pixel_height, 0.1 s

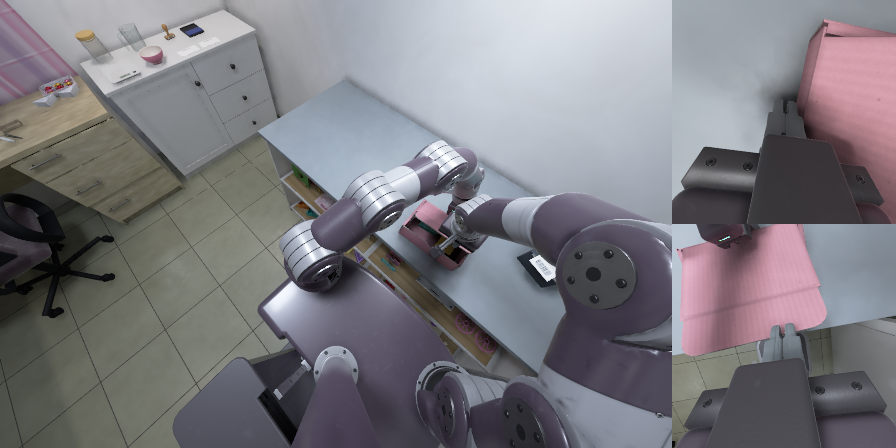R 336 592 242, 28 95 14, 70 -10 -71, 5. L 452 747 389, 25 95 -16, -67 6 -74, 4. Base. Camera 790, 0 89 45, 100 0 0

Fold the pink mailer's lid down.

R450243179499500500503 L455222043498500501504 B500500500
